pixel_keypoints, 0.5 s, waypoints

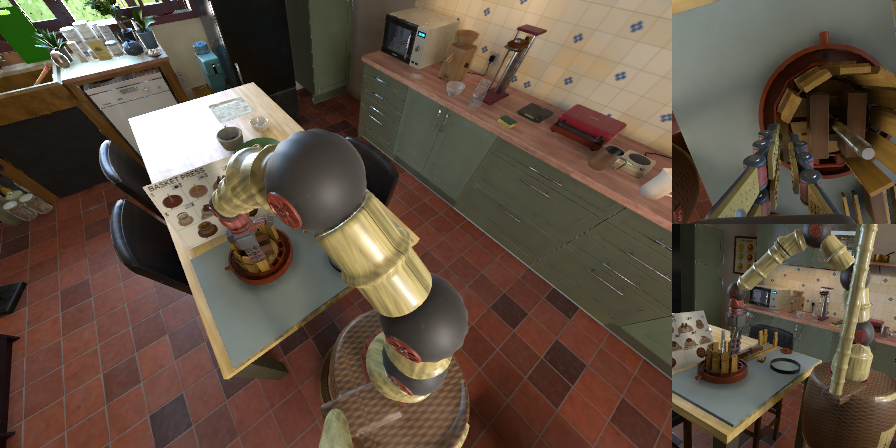R -275 108 814, 0 57 82, -40 -75 53, 9. Base. Camera 911, 0 -57 -82

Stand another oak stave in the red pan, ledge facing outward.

R412521515423551517421544510 B500500500
